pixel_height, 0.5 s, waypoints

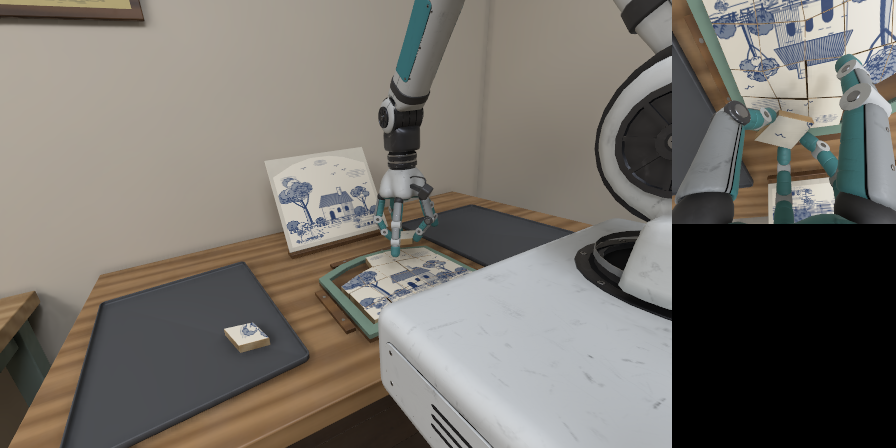R 131 269 651, 2 100 1, -76 1 65, 41, tips 0 -29 147, 90 -29 145, 17 23 147, -17 23 146, -90 -29 145. Base. Camera 341, -3 34 94, 100 9 0

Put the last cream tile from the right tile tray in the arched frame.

R376240071499449499486t500506498i500500500m496494498r504495498l500500500 B500500500
